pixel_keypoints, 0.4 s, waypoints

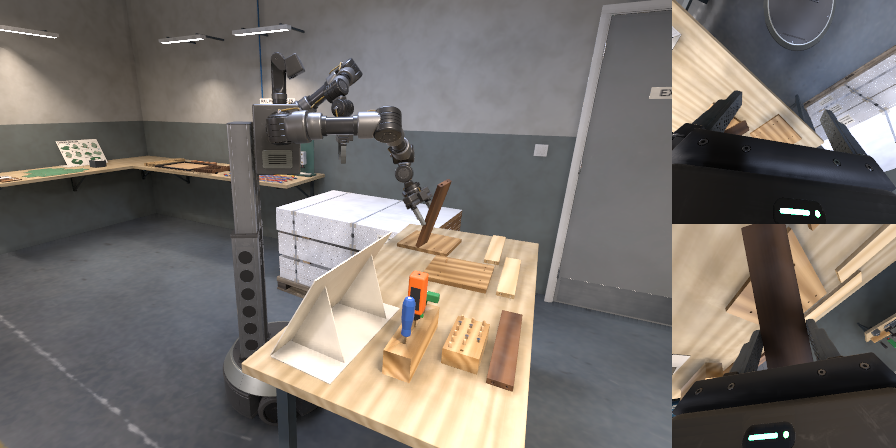R 377 -21 1500, 47 88 -1, 79 -42 44, 60. L 26 -282 1598, -1 95 30, -8 -30 95, 110. Base. Camera 636, 1 -95 -30

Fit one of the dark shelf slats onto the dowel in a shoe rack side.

R584455515600493499608484508 L505359500 B500500500
